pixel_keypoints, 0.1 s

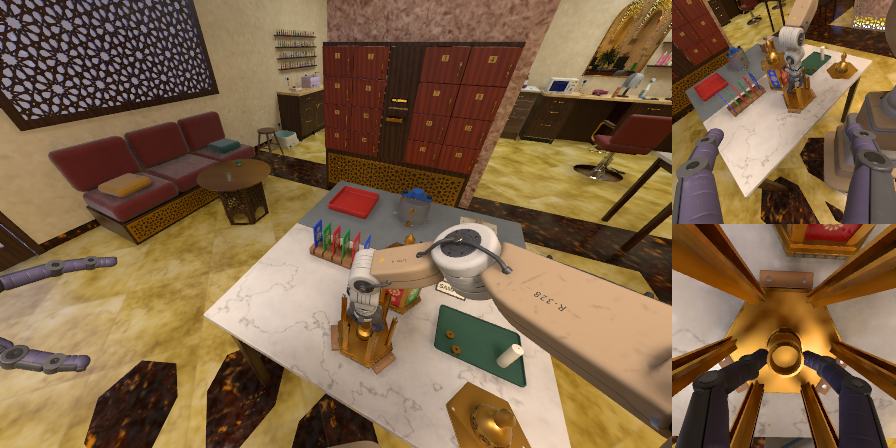R 92 313 701, 9 67 74, 89 27 -36, 32, tips 0 -23 146, 0 25 146. L -342 114 313, 73 19 66, 35 73 -59, 126, tips 0 75 146, 0 -74 147. Base. Camera 766, 0 -78 -63

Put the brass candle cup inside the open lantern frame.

R528628510523646506533654513t500513496i500481494 L115629500239705500270556500 B500500500
